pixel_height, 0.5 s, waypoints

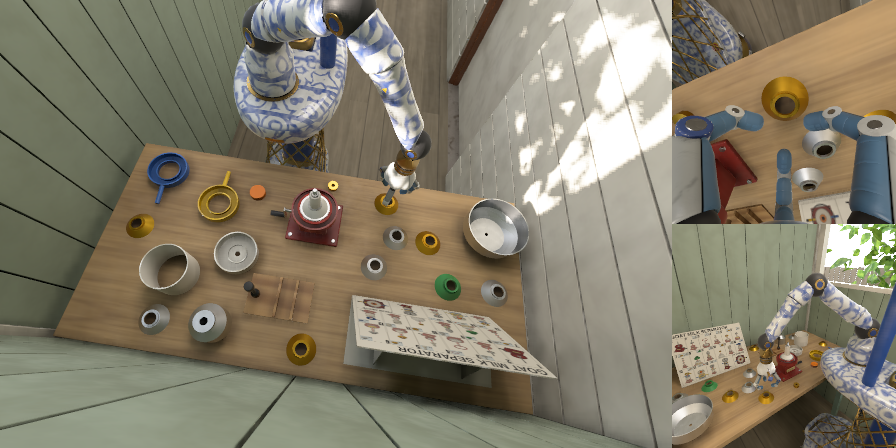R 232 856 473, -1 100 1, 51 1 -86, 49, tips 0 -33 133, 28 15 133, -28 16 133. Base. Camera 942, 6 92 39, 100 -6 0

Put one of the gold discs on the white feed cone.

R386201018499500499501t500500501i500500500m500500500
